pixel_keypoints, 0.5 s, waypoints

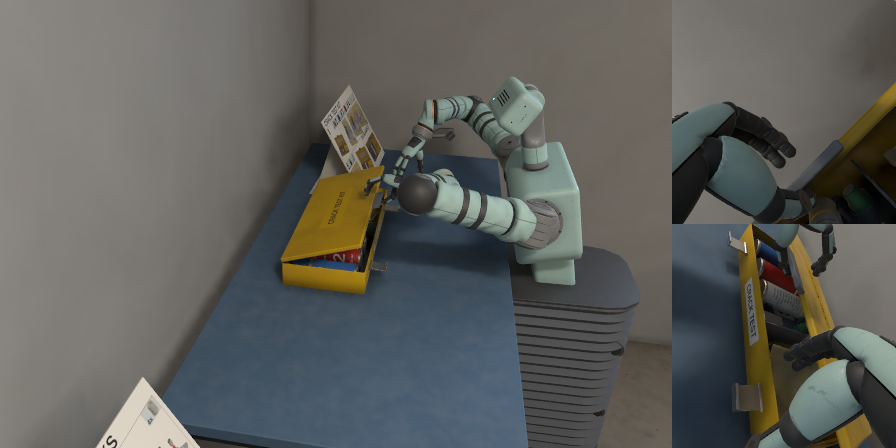R 227 -153 1903, -2 87 49, -77 29 -56, 81, tips 13 -11 103, 18 89 104, 4 89 105. L 109 -77 1745, -64 55 53, 71 69 14, 31, tips 12 -17 104, 18 -61 105, 3 -61 105. Base. Camera 946, 2 -87 -49

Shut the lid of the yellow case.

R575370500t500500500i500500501m500500500 L570443512545486511536473512t500496500i500500500
